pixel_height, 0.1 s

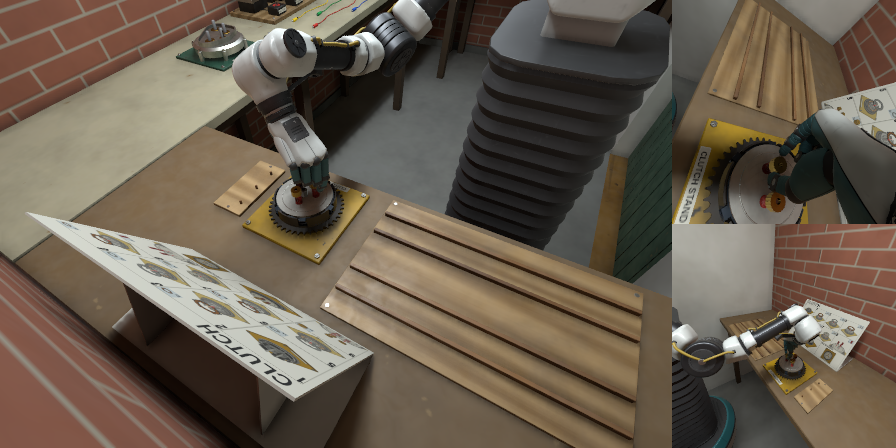R -71 468 511, 0 100 0, 62 0 -78, 13, tips 15 27 125, 15 67 125, 7 43 74, -10 40 66, -22 40 59. Base. Camera 558, -4 76 65, 100 6 0

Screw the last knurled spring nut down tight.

R313180090500500500501t500500500i500500500m500500500r500500500l501499501
